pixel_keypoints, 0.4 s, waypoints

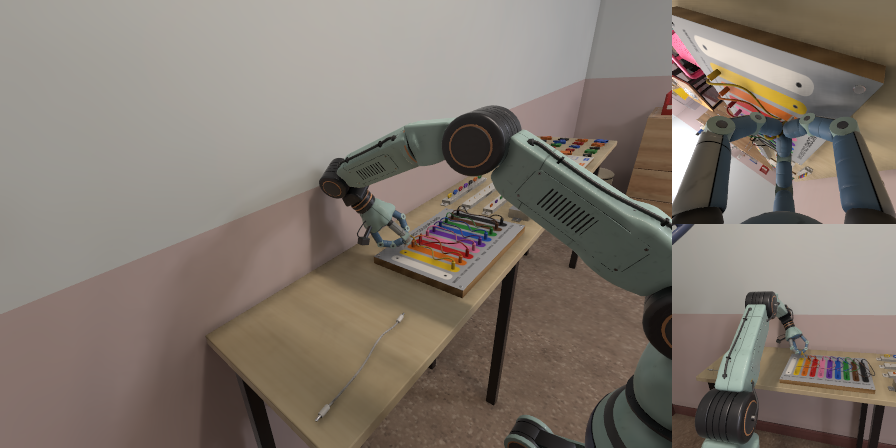R 183 47 902, 71 62 33, -30 -16 94, 4, tips 0 -11 133, 7 4 131, -10 6 133. Base. Camera 495, -9 -90 -42

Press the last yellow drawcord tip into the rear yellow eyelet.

R538483504569528508566526500t500507494i499500500m507493493 B500500500
